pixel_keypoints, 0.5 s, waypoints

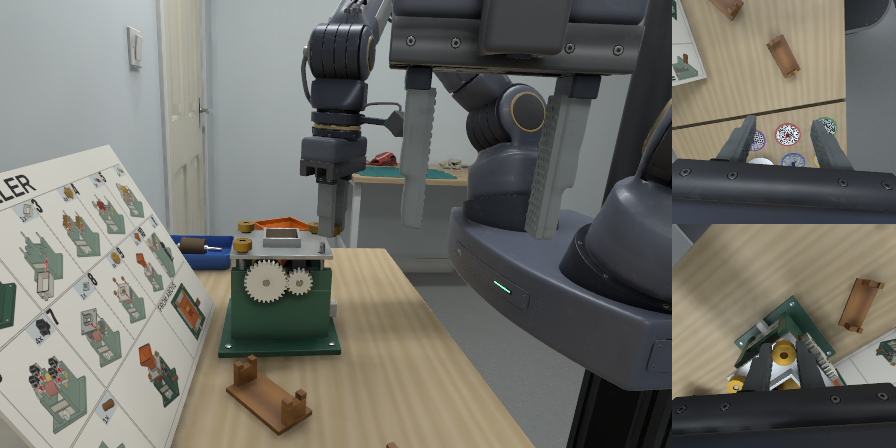R -6 2 603, -6 96 27, -42 22 -88, 25. L 79 -8 243, -6 96 27, 99 9 -10, 60. Base. Camera 345, 6 -96 -27

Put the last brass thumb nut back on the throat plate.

R492374499490500492484510508 L674130499
